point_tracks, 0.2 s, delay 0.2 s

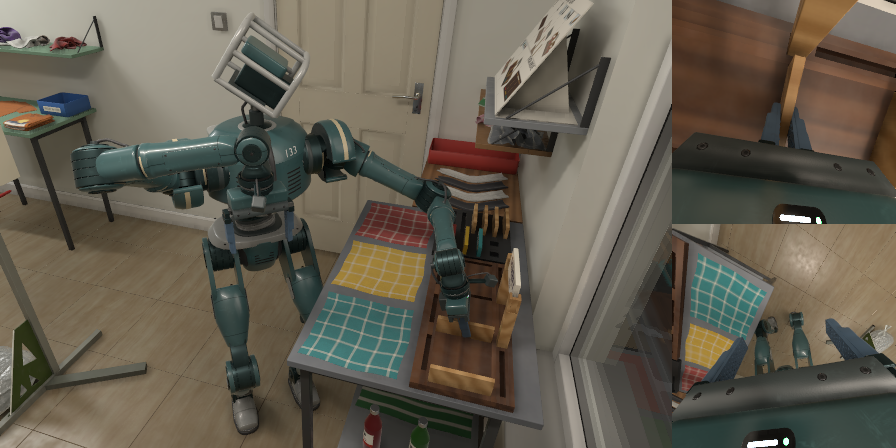R -156 34 948, -2 85 52, -91 20 -36, 110. L 332 269 1155, 31 86 41, -29 50 -82, 11. Base. Camera 1629, 2 -85 -52
0: (256.1, 188.1, 0.885)
1: (289.8, 232.8, 0.971)
2: (229.3, 246.1, 0.925)
10: (455.7, 291.1, 1.106)
11: (464.9, 332.9, 1.143)
12: (465.5, 324.5, 1.168)
base: (0.000, 0.000, 0.000)

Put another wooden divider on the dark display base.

10: (455.7, 291.1, 1.106)
11: (464.8, 334.8, 1.137)
12: (465.7, 322.6, 1.174)
